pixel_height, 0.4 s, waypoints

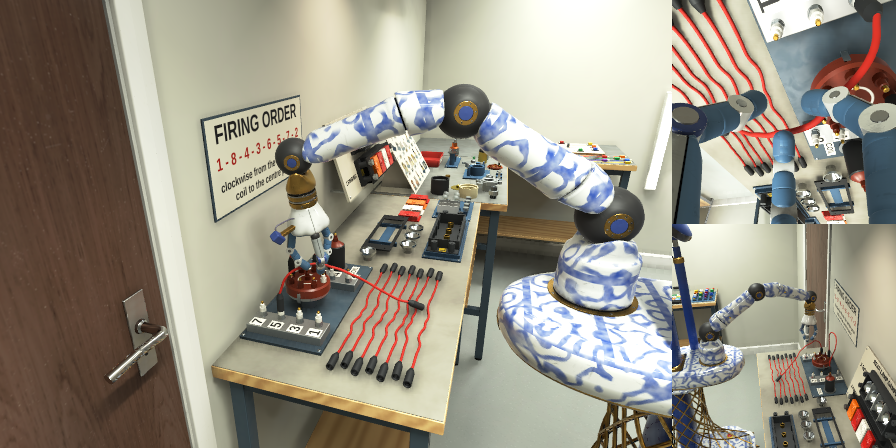R -54 444 877, 13 99 11, -36 -5 93, 30, tips 0 -23 147, 20 11 146, -20 11 147. Base. Camera 623, -1 37 93, 100 3 0

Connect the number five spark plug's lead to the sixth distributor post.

R343267150488453475499t500501500i500501500m500500500 B500501500
